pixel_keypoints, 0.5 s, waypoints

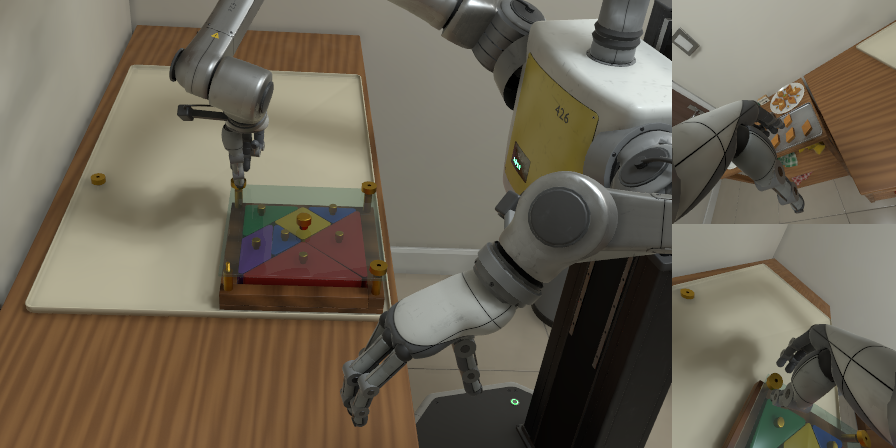R -164 -90 1345, -6 81 58, -3 -58 81, 36, tips 14 25 134, 26 77 135, 6 77 135, -11 43 71. L 77 162 789, -6 82 57, 97 -9 23, 104, tips 9 10 133, 25 -112 135, 6 -113 135, -11 -113 131. Base. Camera 810, 6 -82 -57

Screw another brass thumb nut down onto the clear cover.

R403325500416427510391413490t500500500i500500500m500501499r500500499 L592603500634729500516753500
